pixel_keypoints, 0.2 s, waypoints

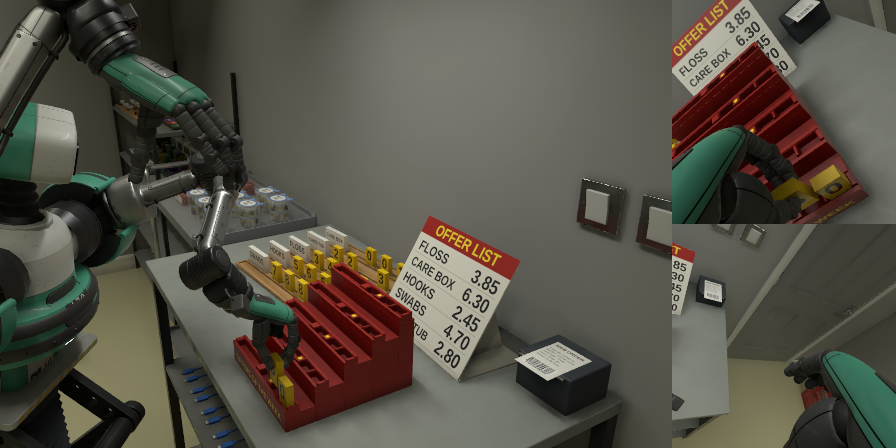R -172 -56 640, 1 94 33, 99 2 -11, 96, tips 15 -12 123, 21 106 124, 4 106 125, -13 107 122, -28 104 102. L -103 238 980, 2 94 34, -87 18 -45, 9, tips 15 -35 125, 23 -58 126, 6 -59 125, -10 -43 55, -22 -42 51. Base. Camera 660, -1 -94 -34

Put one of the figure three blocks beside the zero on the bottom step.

R338262500 L437618504436712506446707501t501484494i499508497m500507497r500500500l500500500 B500500500
